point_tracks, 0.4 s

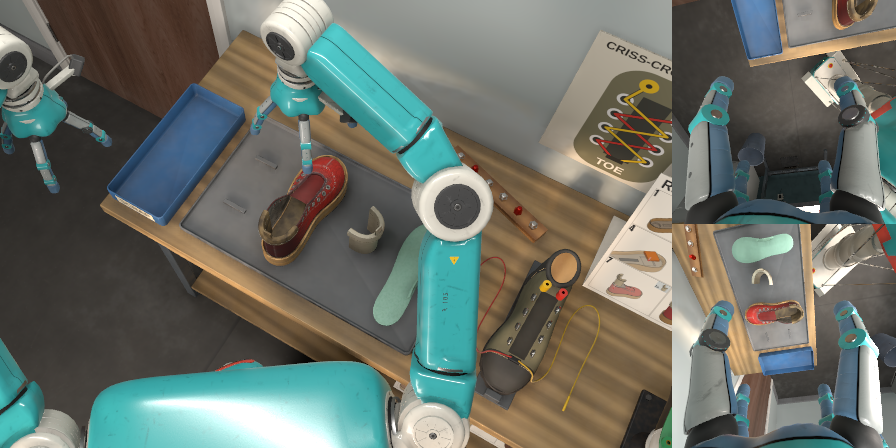R -48 -149 1000, -1 42 91, -100 8 -5, 126, tips 0 -73 123, 72 0 123, 0 72 123, -72 0 123. L -425 -122 1014, -1 42 91, 100 -8 4, 126, tips 0 73 123, 73 0 123, 0 -73 123, -73 0 123. Base. Camera 1343, 1 -41 -91
0: (299.5, 74.5, 0.891)
1: (351.1, 120.4, 1.004)
2: (254.2, 127.7, 0.997)
3: (0.000, -0.073, 0.123)
4: (0.072, 0.000, 0.123)
5: (0.000, 0.072, 0.123)
6: (-0.072, 0.000, 0.123)
10: (23.4, 96.9, 0.905)
11: (104.8, 139.5, 1.017)
12: (7.6, 146.7, 1.011)
13: (0.000, 0.073, 0.123)
14: (0.073, 0.000, 0.123)
15: (0.000, -0.073, 0.123)
16: (-0.073, 0.000, 0.123)
base: (0.000, 0.000, 0.000)

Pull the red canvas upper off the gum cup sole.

0: (300.5, 76.2, 0.888)
1: (352.0, 122.0, 1.001)
2: (254.7, 129.1, 0.994)
10: (23.9, 97.6, 0.903)
11: (105.3, 140.3, 1.015)
12: (7.8, 147.4, 1.008)
base: (0.002, 0.002, -0.027)
